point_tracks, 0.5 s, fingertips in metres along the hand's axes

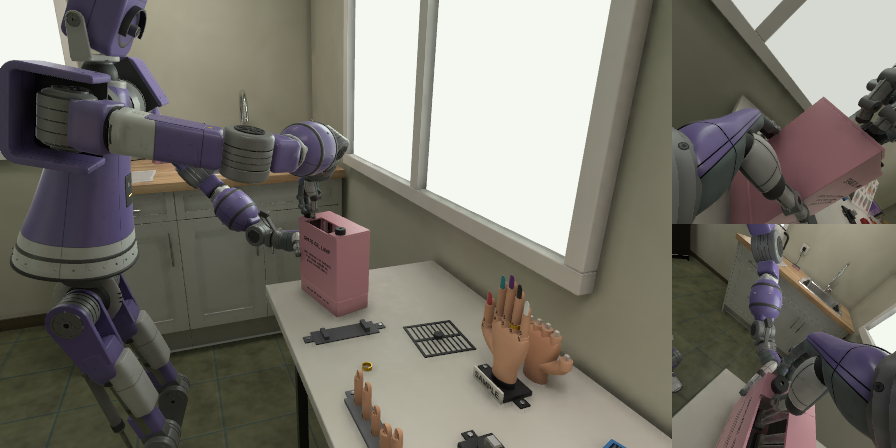R -72 -35 1222, 0 94 33, -43 -30 85, 30, tips 15 24 124, 24 69 125, 6 69 125, -10 40 66. L -52 74 1287, 47 38 -80, -88 15 -44, 96, tips 15 14 122, 21 -104 125, 4 -98 127, -12 -99 123. Base. Camera 607, 0 -94 -33
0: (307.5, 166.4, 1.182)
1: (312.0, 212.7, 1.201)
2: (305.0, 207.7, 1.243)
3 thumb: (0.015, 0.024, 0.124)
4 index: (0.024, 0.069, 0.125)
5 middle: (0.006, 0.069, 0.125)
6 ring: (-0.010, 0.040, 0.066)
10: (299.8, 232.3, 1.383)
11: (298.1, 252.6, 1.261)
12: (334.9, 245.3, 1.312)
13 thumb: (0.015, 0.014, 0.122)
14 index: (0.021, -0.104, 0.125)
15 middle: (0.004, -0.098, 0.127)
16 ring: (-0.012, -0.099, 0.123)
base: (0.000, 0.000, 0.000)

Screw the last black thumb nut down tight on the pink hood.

0: (307.3, 166.2, 1.183)
1: (314.5, 211.9, 1.207)
2: (302.2, 208.0, 1.239)
3 thumb: (0.014, 0.024, 0.124)
5 middle: (0.006, 0.068, 0.125)
10: (299.7, 232.3, 1.383)
11: (299.8, 252.2, 1.264)
12: (333.2, 245.5, 1.310)
13 thumb: (0.014, -0.008, 0.126)
14 index: (0.021, -0.094, 0.128)
15 middle: (0.004, -0.087, 0.127)
16 ring: (-0.012, -0.097, 0.123)
